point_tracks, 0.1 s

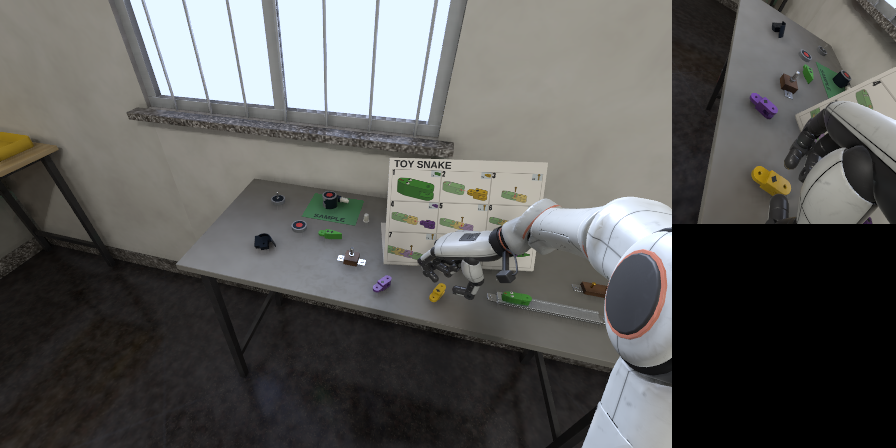R 276 159 813, 1 78 63, -75 -41 52, 20, tips 24 37 155, 24 96 157, 9 62 105, -14 57 94, -30 56 85. Base. Camera 678, 0 -78 -63
0: (454.7, 251.7, 0.737)
1: (451.5, 290.0, 0.803)
2: (436.7, 281.8, 0.824)
3: (0.024, 0.037, 0.155)
4: (0.024, 0.096, 0.157)
5: (0.009, 0.062, 0.105)
6: (-0.014, 0.057, 0.094)
7: (-0.030, 0.056, 0.085)
base: (0.000, 0.000, 0.000)

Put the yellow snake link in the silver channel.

0: (453.2, 252.9, 0.741)
1: (450.0, 291.0, 0.806)
2: (435.5, 282.8, 0.827)
3: (0.024, 0.038, 0.155)
6: (-0.014, 0.057, 0.093)
